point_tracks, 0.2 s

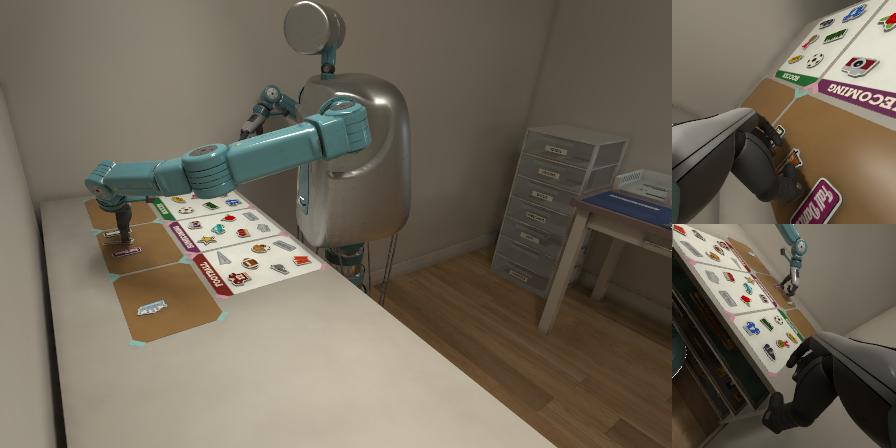R -315 -273 1519, -7 91 41, -63 28 -73, 28, tips 16 17 106, 16 77 108, 6 43 74. L -559 34 1081, -7 91 41, 42 40 -81, 19, tips 17 -23 106, 17 -71 108, 6 -44 74. Base. Camera 535, 7 -91 -41
0: (250.5, 117.8, 1.469)
1: (255.9, 149.4, 1.536)
2: (246.0, 151.3, 1.501)
3: (0.016, 0.017, 0.106)
4: (0.016, 0.077, 0.108)
5: (0.006, 0.043, 0.074)
10: (119.0, 193.6, 1.032)
11: (125.7, 238.9, 1.065)
12: (125.7, 232.6, 1.097)
13: (0.017, -0.023, 0.106)
14: (0.017, -0.071, 0.108)
15: (0.006, -0.044, 0.074)
base: (0.000, 0.000, 0.000)

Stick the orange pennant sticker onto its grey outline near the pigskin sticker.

0: (250.5, 117.8, 1.470)
1: (255.8, 149.4, 1.536)
2: (246.0, 151.3, 1.501)
10: (120.2, 198.3, 1.037)
11: (126.9, 243.2, 1.071)
12: (126.8, 236.9, 1.103)
14: (0.016, -0.071, 0.108)
